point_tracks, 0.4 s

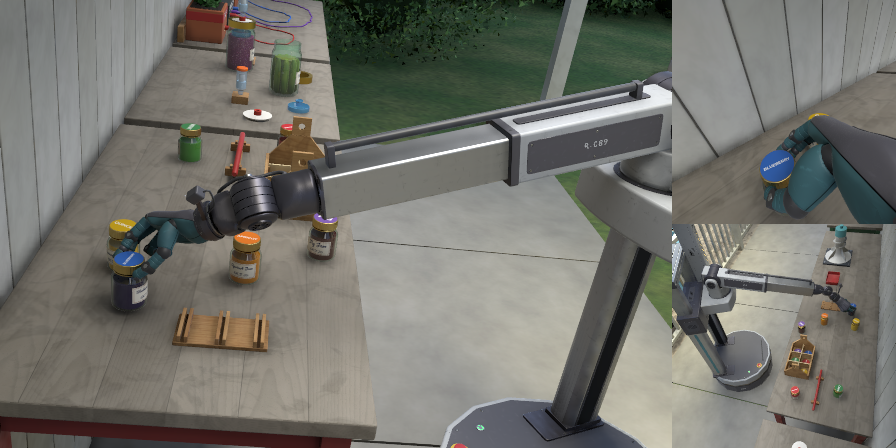R -335 63 1197, -65 75 -13, -62 -42 66, 42, tips 15 15 122, 24 73 123, 6 72 123, -8 30 74, -17 31 66. Base. Camera 1523, 12 -88 -45
0: (179.5, 206.6, 1.213)
1: (138.1, 270.4, 1.177)
2: (121.5, 253.0, 1.218)
3: (0.015, 0.015, 0.122)
4: (0.024, 0.073, 0.123)
5: (0.006, 0.072, 0.123)
6: (-0.008, 0.030, 0.074)
7: (-0.017, 0.031, 0.066)
base: (0.000, 0.000, 0.000)

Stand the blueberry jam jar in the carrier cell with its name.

0: (196.0, 164.2, 1.257)
1: (156.7, 223.7, 1.224)
2: (142.7, 212.3, 1.253)
3: (0.017, 0.038, 0.117)
4: (0.023, 0.060, 0.121)
5: (0.006, 0.060, 0.120)
6: (-0.008, 0.029, 0.068)
7: (-0.016, 0.030, 0.060)
